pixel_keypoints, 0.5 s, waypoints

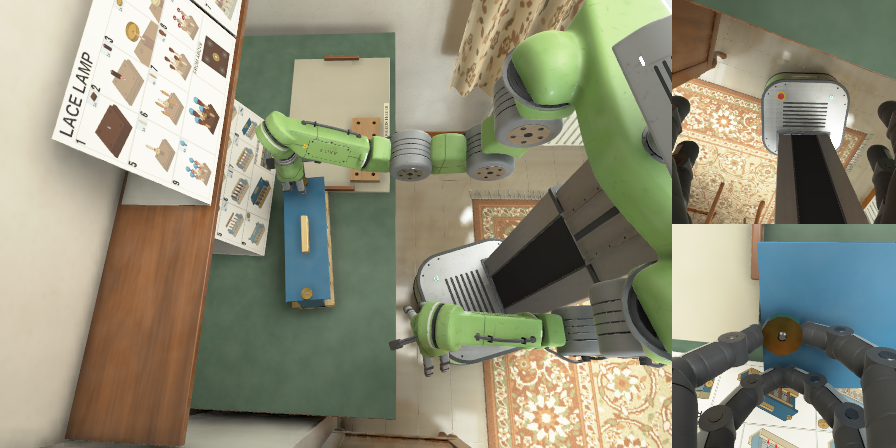R -109 -115 1179, 8 33 94, 9 94 -34, 21, tips 18 -19 146, 18 18 146, -18 5 147, -18 -6 146. L 204 262 990, 7 33 94, -27 -90 34, 126, tips 18 74 147, 18 -74 147, -18 -74 147, -18 74 147. Base. Camera 1213, -8 -33 -94

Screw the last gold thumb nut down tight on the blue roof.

R453401502462425500458439505t500499500i500501500m500501500r500499500 L594661500577622500598716500 B500500500
